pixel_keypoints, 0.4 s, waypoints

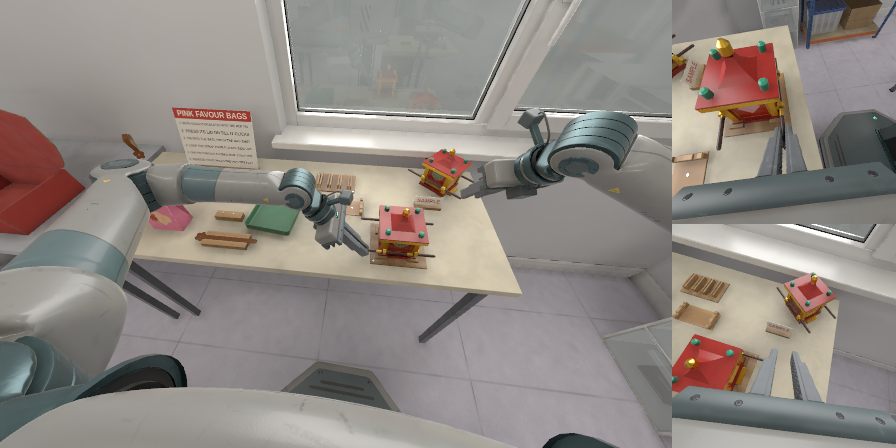R 347 -79 571, -3 12 99, 100 -4 4, 25. L 76 71 622, 61 56 56, -11 76 -63, 7. Base. Camera 570, 0 -64 -77

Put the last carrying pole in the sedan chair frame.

R672430500 L505502497531542502531533494 B500500500
